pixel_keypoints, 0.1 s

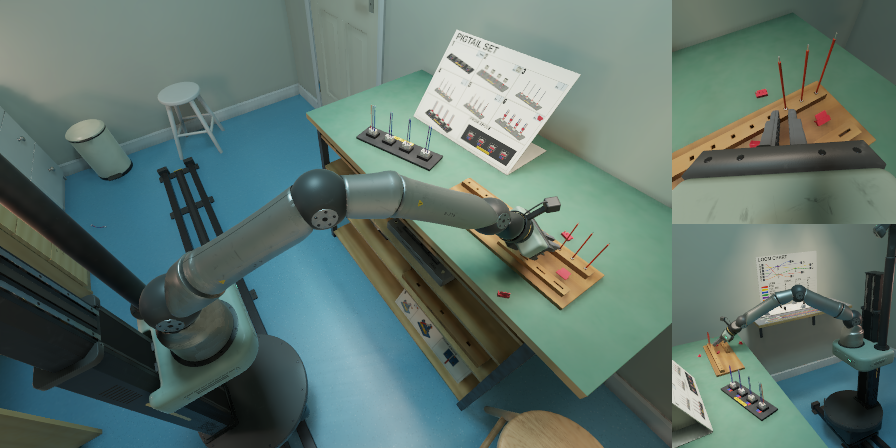R 504 45 745, 86 27 44, 8 76 -64, 12. Base. Camera 697, -8 -63 -77

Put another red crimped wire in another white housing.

R684509498712520496719536496 B500500500
